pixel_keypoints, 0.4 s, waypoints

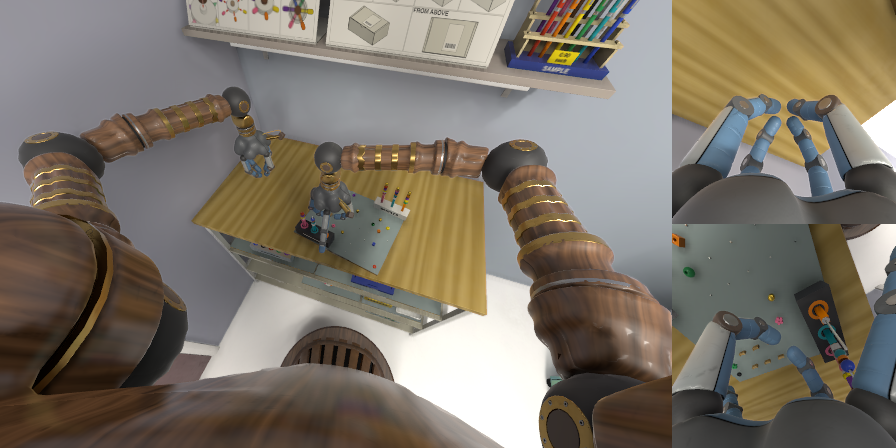R -18 -26 840, 0 54 84, -98 -17 11, 20, tips 0 -20 163, 145 0 158, 0 20 162, -146 0 158. L -302 -219 920, 0 54 84, 87 41 -27, 19, tips 0 20 179, 20 0 179, 0 -19 179, -19 0 179. Base. Camera 1619, 0 -54 -84

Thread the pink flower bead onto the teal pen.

R497474575501502568492501565t500500500i500500500m500499500r501500501 L417383500429421502423418498i500500500m500500500r500500500 B500500500
